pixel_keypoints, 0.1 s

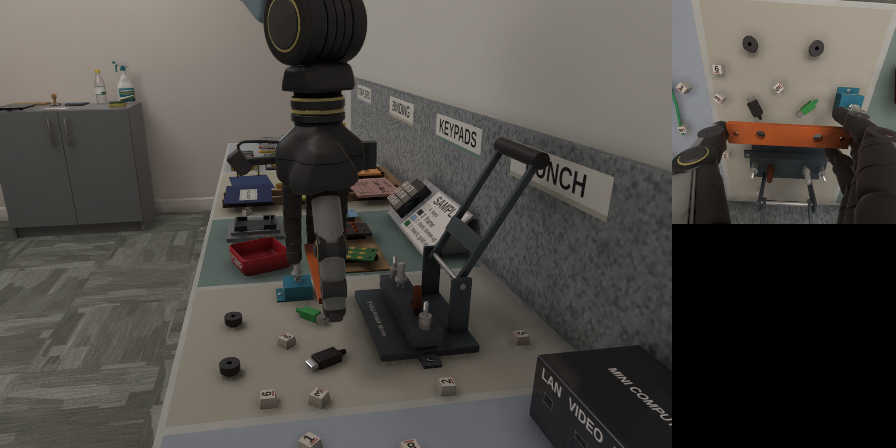R -15 53 622, 2 94 33, -16 -32 93, 152, tips 0 -85 177, 30 73 180, 0 97 175, -30 73 180. Camera 351, -1 -94 -33

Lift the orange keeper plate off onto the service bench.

R434426478443620482437536475t500511503i500500500m500483507r500500500
